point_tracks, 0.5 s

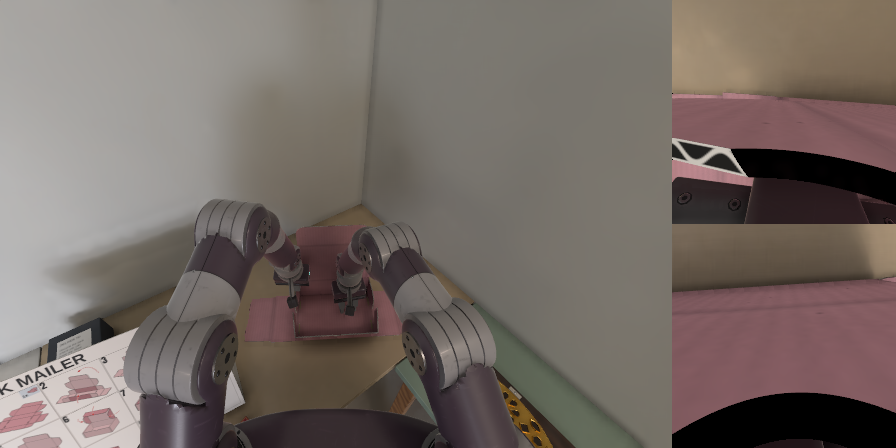R 37 266 892, 0 73 69, 98 -12 13, 30. L -121 192 862, 1 51 86, 100 3 -3, 0. Base. Camera 823, 0 -72 -69
0: (347.8, 284.4, 0.809)
1: (339.0, 307.0, 0.889)
2: (354.1, 304.5, 0.895)
10: (290.2, 270.7, 0.759)
11: (299.2, 284.9, 0.862)
12: (292.8, 284.6, 0.862)
base: (0.000, 0.000, 0.000)

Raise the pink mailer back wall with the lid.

0: (348.0, 284.6, 0.818)
1: (339.2, 306.8, 0.898)
2: (354.3, 304.6, 0.904)
10: (290.8, 270.6, 0.772)
11: (299.9, 284.5, 0.875)
12: (293.6, 284.2, 0.876)
